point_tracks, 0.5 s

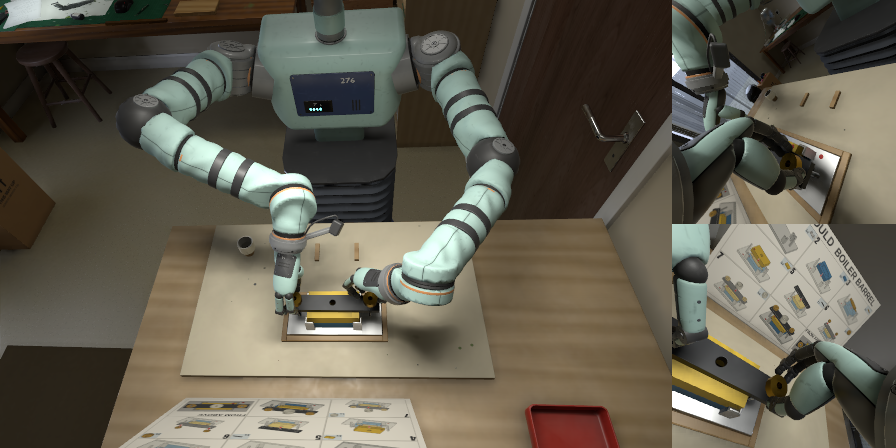R -79 142 774, 7 59 81, -29 79 -54, 26, tips 9 20 104, 21 60 105, 4 58 104. L 64 137 765, 7 58 81, 88 34 -32, 27, tips 17 -21 103, 20 -59 105, 5 -62 105. Base. Camera 1683, -7 -59 -81
0: (282.7, 265.9, 0.677)
1: (297.6, 286.8, 0.787)
2: (289.1, 308.4, 0.761)
3: (0.009, 0.020, 0.104)
4: (0.021, 0.060, 0.105)
5: (0.004, 0.058, 0.104)
10: (369.2, 263.6, 0.668)
11: (380.9, 300.7, 0.757)
12: (357.9, 290.7, 0.772)
13: (0.017, -0.021, 0.103)
14: (0.020, -0.059, 0.105)
15: (0.005, -0.062, 0.105)
base: (0.000, 0.000, 0.000)

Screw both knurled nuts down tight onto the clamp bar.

0: (283.3, 266.3, 0.677)
1: (292.1, 287.1, 0.787)
2: (295.6, 308.8, 0.760)
3: (0.011, 0.021, 0.103)
4: (0.020, 0.059, 0.105)
5: (0.004, 0.059, 0.104)
10: (368.7, 264.3, 0.667)
11: (380.0, 295.3, 0.764)
12: (357.6, 296.6, 0.765)
13: (0.013, -0.023, 0.103)
14: (0.020, -0.058, 0.104)
15: (0.004, -0.060, 0.105)
